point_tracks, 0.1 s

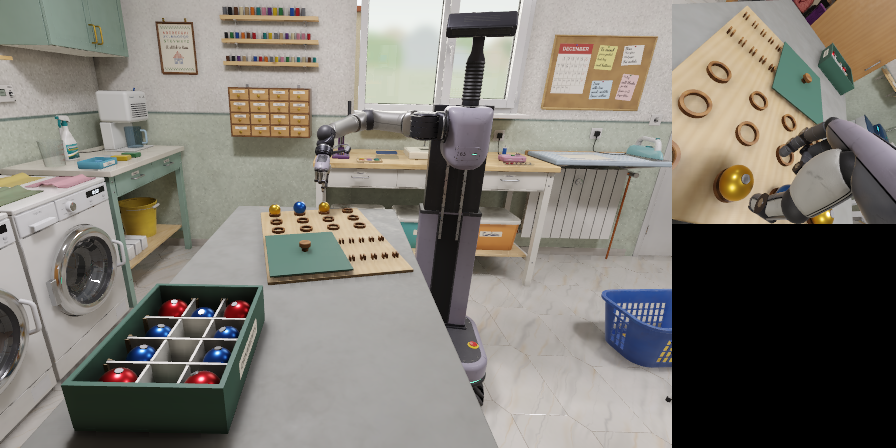R -42 -135 1341, -2 94 34, -15 33 -93, 30, tips 13 10 105, 13 69 105, 5 36 62, -8 34 55. Base. Camera 1315, 2 -94 -34
0: (323.7, 152.6, 1.301)
1: (324.7, 184.3, 1.365)
2: (322.2, 187.6, 1.318)
3: (0.013, 0.010, 0.105)
4: (0.013, 0.069, 0.105)
5: (0.005, 0.036, 0.062)
6: (-0.008, 0.034, 0.055)
base: (0.000, 0.000, 0.000)

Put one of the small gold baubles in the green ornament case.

0: (323.7, 154.2, 1.302)
1: (324.7, 185.7, 1.366)
2: (322.1, 189.1, 1.319)
